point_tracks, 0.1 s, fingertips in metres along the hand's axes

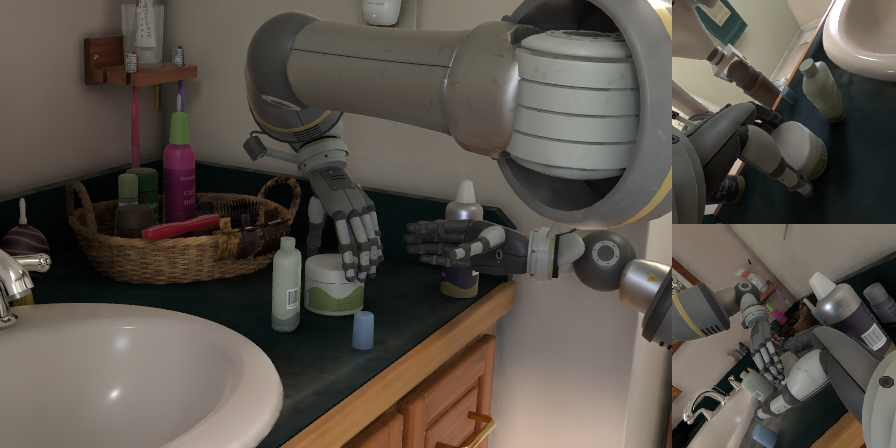R 116 22 1328, -91 9 -39, -40 -26 88, 81, tips 13 -10 103, 18 89 104, 3 90 105, -11 90 102, -24 88 86. L -4 47 1371, -4 96 26, -52 -24 82, 81, tips 13 10 103, 18 -88 104, 4 -89 105, -11 -90 103, -23 -86 87. Camera 1318, 4 -96 -26
0: (518.8, 231.6, 1.375)
1: (453.8, 253.5, 1.284)
2: (413.1, 229.9, 1.372)
3 thumb: (0.013, -0.010, 0.103)
4 index: (0.018, 0.089, 0.104)
5 middle: (0.003, 0.090, 0.105)
6 ring: (-0.011, 0.090, 0.102)
7 little: (-0.024, 0.088, 0.086)
10: (335.6, 165.4, 1.339)
11: (310.9, 250.3, 1.412)
12: (353.9, 272.7, 1.330)
13 thumb: (0.013, 0.010, 0.103)
14 index: (0.018, -0.088, 0.104)
15 middle: (0.004, -0.089, 0.105)
16 ring: (-0.011, -0.090, 0.103)
17 little: (-0.023, -0.086, 0.087)

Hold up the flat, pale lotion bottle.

0: (516.4, 232.6, 1.372)
1: (448.9, 253.5, 1.285)
2: (411.9, 232.0, 1.366)
3 thumb: (0.013, 0.000, 0.105)
4 index: (0.018, 0.082, 0.105)
5 middle: (0.003, 0.083, 0.105)
6 ring: (-0.011, 0.083, 0.102)
7 little: (-0.024, 0.083, 0.088)
10: (335.5, 157.5, 1.336)
11: (309.6, 243.2, 1.408)
12: (355.1, 264.8, 1.328)
14 index: (0.018, -0.086, 0.105)
16 ring: (-0.011, -0.089, 0.103)
17 little: (-0.024, -0.086, 0.087)
